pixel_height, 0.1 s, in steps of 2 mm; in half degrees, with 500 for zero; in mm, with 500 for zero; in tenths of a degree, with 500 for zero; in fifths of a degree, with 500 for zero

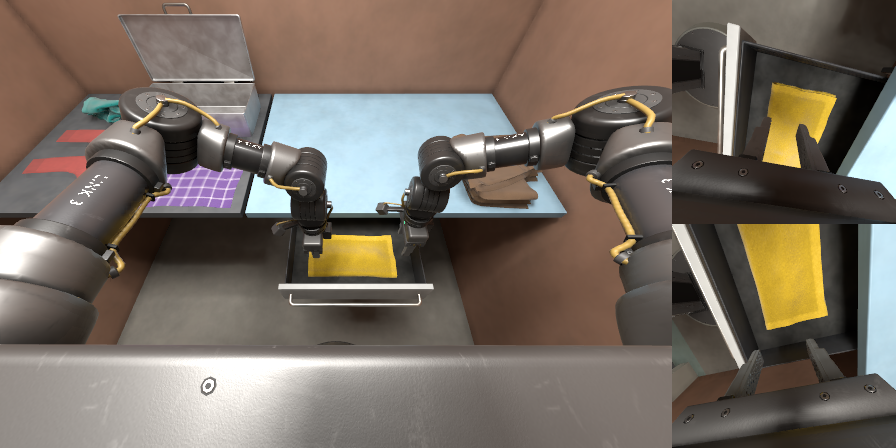R 195 611 333, 0 100 0, 0 0 100, 61. L -56 626 323, 0 100 1, 0 -1 100, 36. Base. Head 0 57. Camera 1506, 0 84 54, 100 0 0

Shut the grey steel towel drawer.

R403241448 L319258439508500500494 B500500500
